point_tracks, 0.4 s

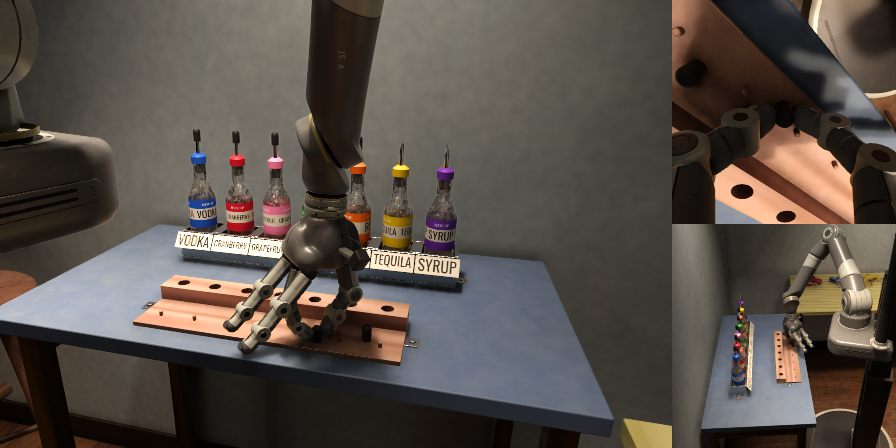R -28 153 714, -7 96 28, -87 8 -49, 12, tips 0 -19 176, 30 122 160, 0 17 178, -30 123 158. Camera 406, 1 -95 -31
0: (321.6, 249.2, 0.680)
1: (325.7, 321.5, 0.722)
2: (306.9, 325.3, 0.706)
3: (0.000, -0.019, 0.176)
4: (0.030, 0.122, 0.160)
5: (0.000, 0.017, 0.178)
6: (-0.030, 0.123, 0.158)

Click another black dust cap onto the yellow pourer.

0: (321.7, 246.7, 0.679)
1: (322.3, 319.9, 0.717)
2: (310.6, 322.3, 0.708)
3: (0.000, -0.013, 0.173)
4: (0.030, 0.114, 0.166)
5: (0.000, 0.006, 0.173)
6: (-0.030, 0.114, 0.166)
